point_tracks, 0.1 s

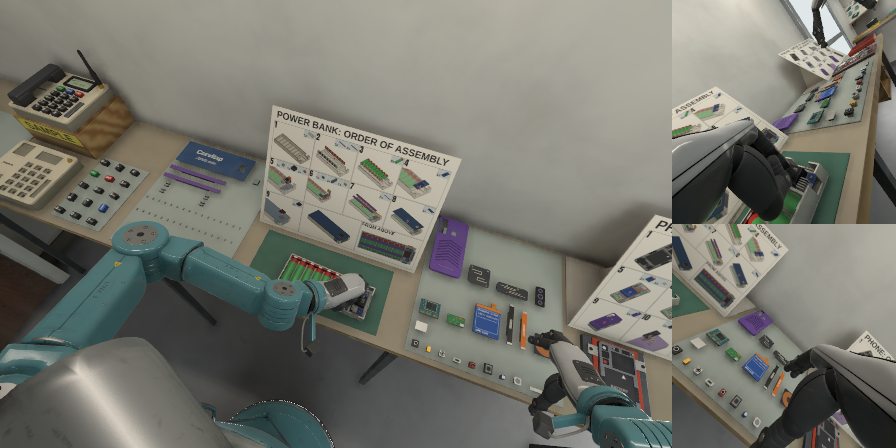R 350 261 579, -5 51 86, 33 -80 50, 96, tips 15 -12 123, 21 106 124, 4 106 125. L 49 170 748, 29 40 87, -81 59 0, 0, tips 21 -44 80, 17 -48 125, 6 -43 74. Base. Camera 1620, 5 -52 -86
0: (582.1, 361.6, 0.476)
1: (534.1, 408.0, 0.550)
2: (535.9, 339.9, 0.608)
3: (0.015, -0.012, 0.123)
4: (0.021, 0.106, 0.124)
5: (0.004, 0.106, 0.125)
10: (342.4, 285.4, 0.644)
11: (353.3, 300.7, 0.748)
12: (360.4, 295.4, 0.748)
13: (0.021, -0.044, 0.080)
14: (0.017, -0.048, 0.125)
15: (0.006, -0.043, 0.074)
base: (0.000, 0.000, 0.000)

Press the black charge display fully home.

0: (582.5, 361.1, 0.477)
1: (534.4, 407.6, 0.550)
2: (536.2, 339.5, 0.608)
10: (343.4, 285.1, 0.643)
11: (353.6, 300.8, 0.747)
12: (360.8, 295.6, 0.747)
14: (0.017, -0.047, 0.124)
